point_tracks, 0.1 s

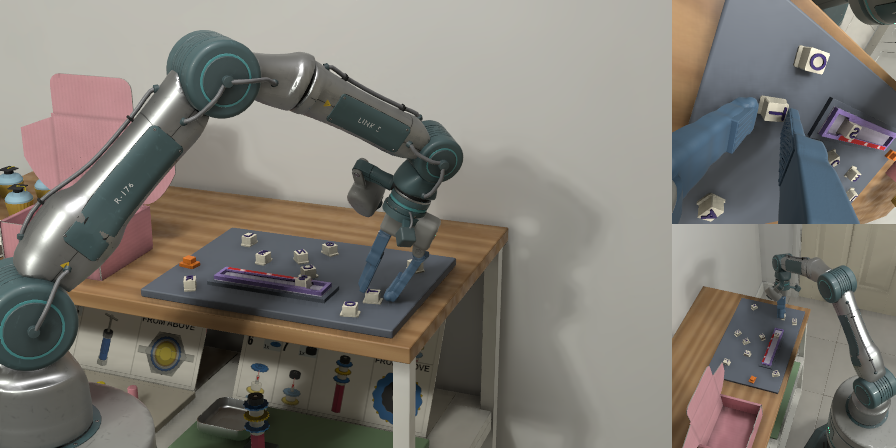R 54 97 1777, -37 84 40, -90 -44 7, 28. Base. Camera 739, -2 -94 -34
0: (398.3, 220.8, 1.728)
1: (382.2, 289.7, 1.775)
2: (355.3, 276.6, 1.778)
base: (0.000, 0.000, 0.000)

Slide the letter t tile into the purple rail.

0: (398.5, 221.0, 1.729)
1: (379.3, 288.4, 1.776)
2: (358.6, 278.3, 1.779)
